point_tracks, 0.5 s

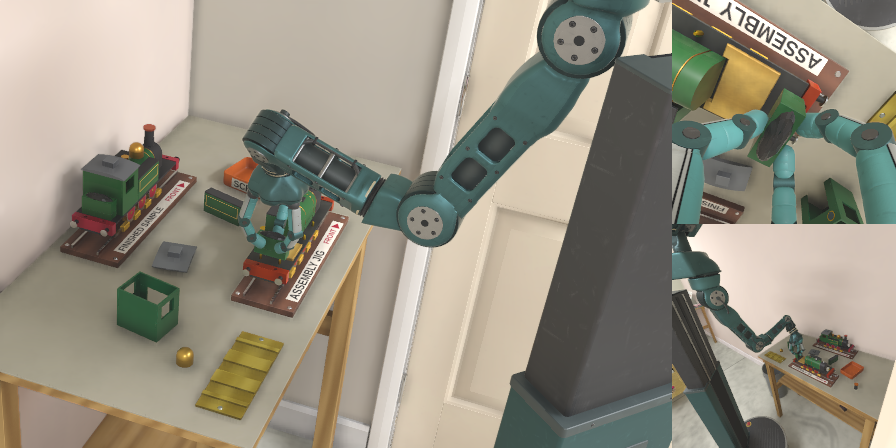R -106 27 1660, -13 83 55, -30 50 -82, 24, tips 0 -23 153, 16 9 151, -16 9 151. Base. Camera 1013, 12 -84 -52
0: (278.3, 177.6, 1.595)
1: (276.0, 232.3, 1.678)
2: (266.9, 245.7, 1.642)
3: (0.000, -0.023, 0.153)
4: (0.016, 0.009, 0.151)
5: (-0.016, 0.009, 0.151)
base: (0.000, 0.000, 0.000)

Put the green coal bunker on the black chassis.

0: (276.4, 182.3, 1.592)
1: (274.1, 236.8, 1.674)
2: (268.0, 246.4, 1.651)
3: (0.000, -0.010, 0.148)
4: (0.006, 0.004, 0.145)
5: (-0.006, 0.003, 0.145)
